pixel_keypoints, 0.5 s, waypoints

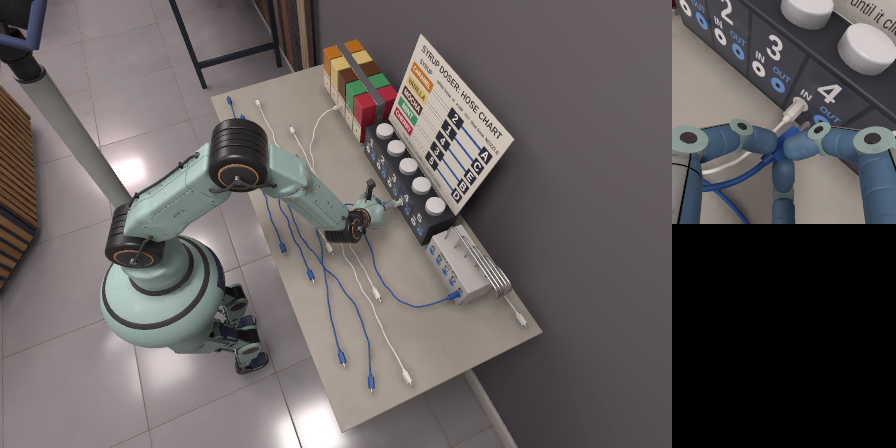R 141 -57 1153, 49 -27 83, 70 69 -18, 11, tips 0 -15 133, 8 4 129, -15 8 133. Base. Camera 1086, -1 -49 -87

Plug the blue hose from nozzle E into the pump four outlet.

R543504552555483545559490548t500505496i500500500m507492494 B500500500
